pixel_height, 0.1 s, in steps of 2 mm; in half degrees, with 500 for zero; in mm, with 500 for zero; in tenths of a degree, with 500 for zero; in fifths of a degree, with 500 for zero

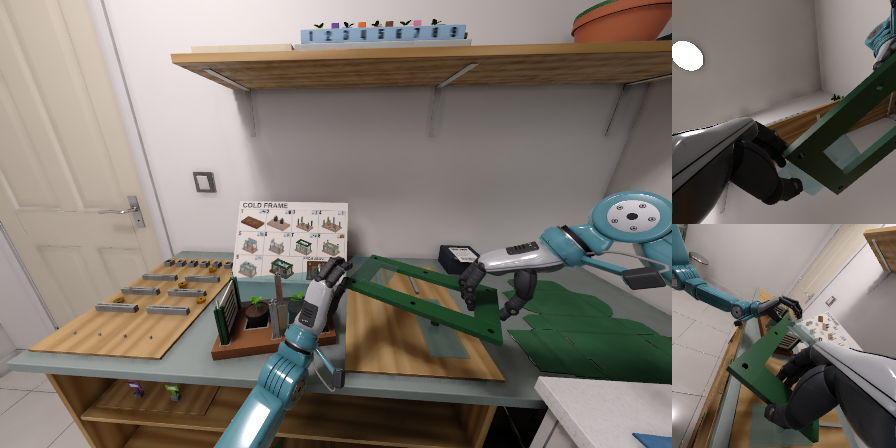R 272 278 328, -11 99 1, -85 -10 51, 31, tips 15 24 125, 23 70 125, 6 70 126. L 19 271 426, 53 -10 84, 4 100 9, 27, tips 15 -26 125, 24 -67 125, 7 -68 126. Base. Head -2 20. Camera 1299, 0 34 94, 100 0 0

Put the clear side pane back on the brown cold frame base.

R487306511501500501485t502527492i498485496m500484494 L344273514500500500493t500495500i500503500m500504500
